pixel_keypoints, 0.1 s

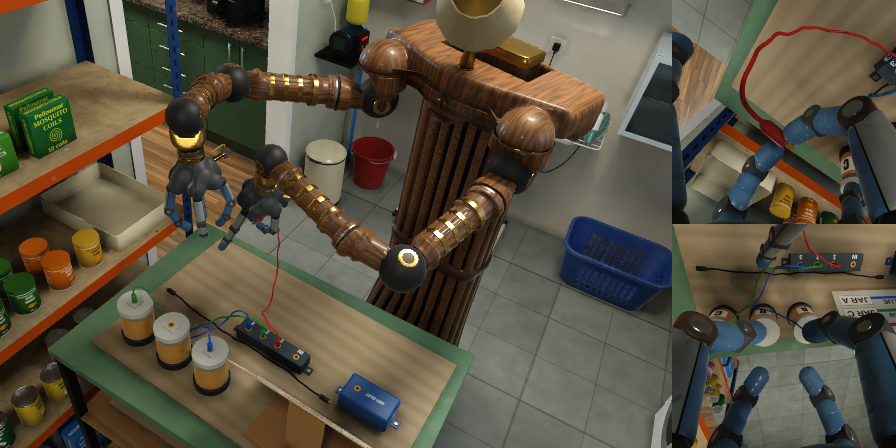R -327 -4 1382, 0 81 59, 23 58 -79, 56, tips 0 -38 179, 38 0 178, 0 38 179, -38 0 179. L -230 -2 1605, -25 55 80, 71 67 -23, 8, tips 0 13 162, 116 0 177, 0 -14 162, -123 0 175. Base. Camera 1364, 11 -76 -65

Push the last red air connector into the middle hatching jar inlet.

R360434500367484498368508502t500500500i501500500m500500500r501500500 L430471487426510490421503488t500493495i500500500m500512492r495500496 B500500500
